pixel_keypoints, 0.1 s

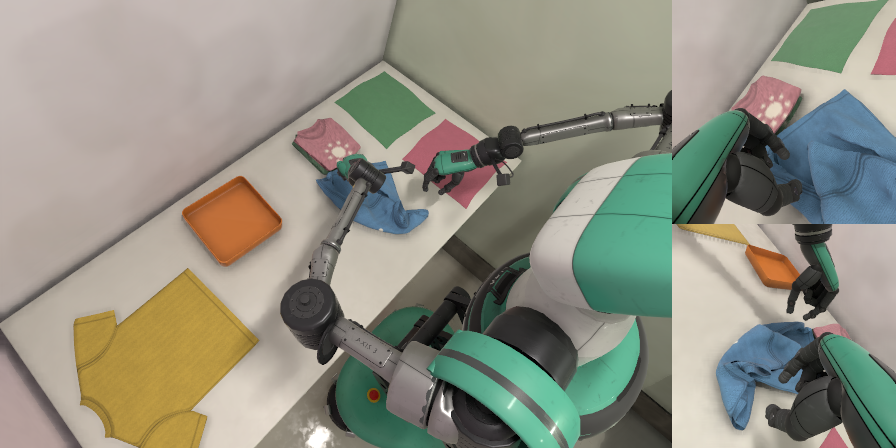R 264 -93 1061, -21 55 81, -97 -19 -13, 16, tips 15 25 124, 15 68 125, 6 44 74, -10 40 66, -21 39 60. L 61 -110 1068, 1 45 89, 21 87 -44, 14, tips 15 -26 124, 15 -68 126, 6 -43 74, -10 -41 66, -21 -39 60. Base. Camera 992, 10 -46 -88

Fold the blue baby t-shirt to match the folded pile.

R617402500604449501589445500t500500500i500500500m500500500r500500500l500500500 L529399514528447511523428514t500500500i500500500m500500500r500500500l500500500
